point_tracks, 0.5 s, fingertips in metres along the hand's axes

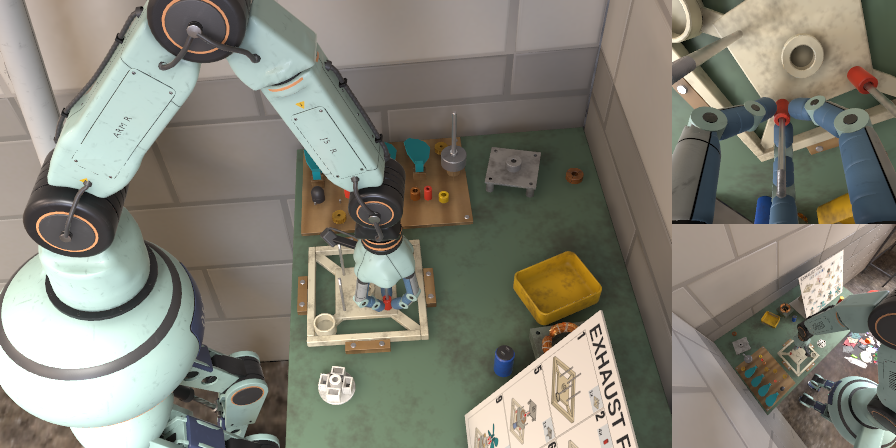R 82 118 1212, 11 64 76, 83 -48 29, 13, tips 0 -16 146, 12 6 146, -12 6 146. Base. Camera 1035, -10 -64 -77
0: (382.3, 251.3, 1.121)
1: (378.5, 302.7, 1.208)
2: (395.3, 292.1, 1.217)
3 thumb: (0.000, -0.016, 0.146)
4 index: (0.012, 0.006, 0.146)
5 middle: (-0.012, 0.006, 0.146)
base: (0.000, 0.000, 0.000)

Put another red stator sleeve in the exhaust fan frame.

0: (381.7, 244.4, 1.108)
1: (375.0, 298.8, 1.194)
2: (397.8, 284.4, 1.206)
3 thumb: (0.000, -0.021, 0.146)
4 index: (0.018, 0.010, 0.146)
5 middle: (-0.018, 0.010, 0.146)
